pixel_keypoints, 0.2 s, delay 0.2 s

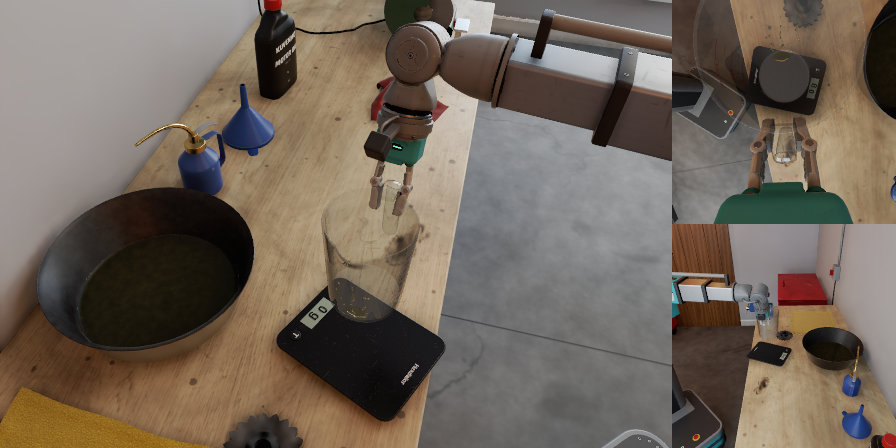R 68 -28 767, -16 89 42, -92 -29 27, 20. Camera 792, 1 -69 -72

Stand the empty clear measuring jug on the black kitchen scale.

R565380547554506547541500540
